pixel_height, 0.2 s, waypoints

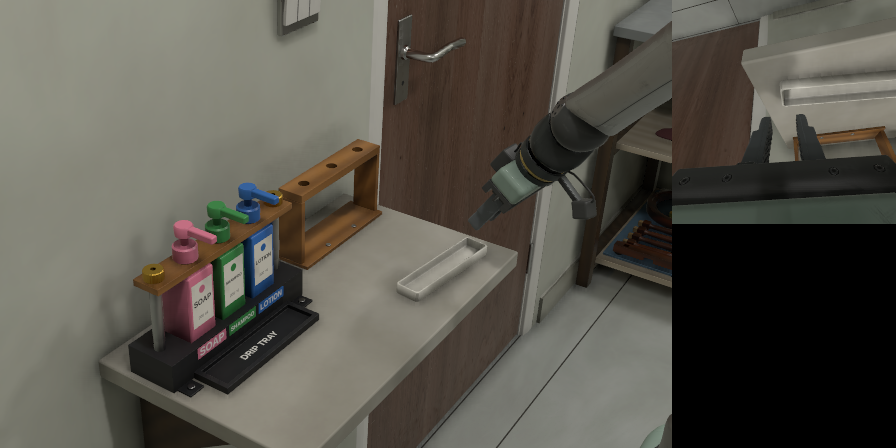R 227 679 1213, -42 83 37, -66 0 -75, 27. Camera 742, 1 50 87, 100 -2 0

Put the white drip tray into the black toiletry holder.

R485216060500500500500
